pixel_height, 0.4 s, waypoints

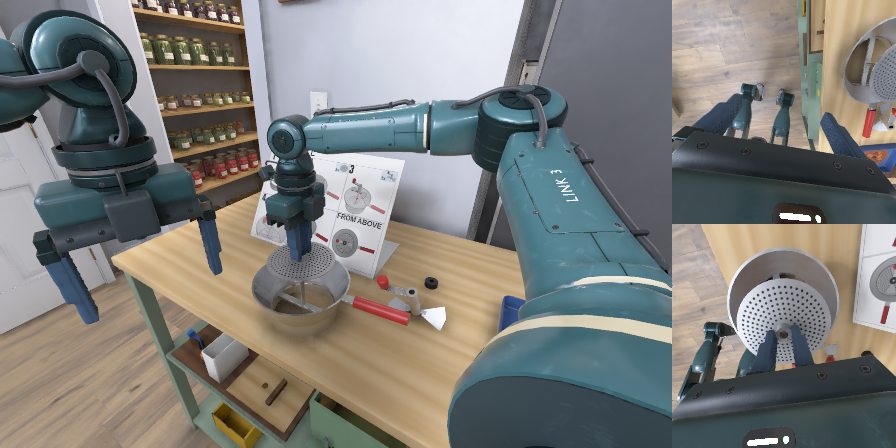R -66 296 455, 1 100 0, 50 0 87, 21. L -194 202 244, 0 100 0, 78 0 63, 110. Base. Camera 453, 0 47 88, 100 0 0

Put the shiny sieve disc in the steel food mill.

R299251152500500500479 L157282251
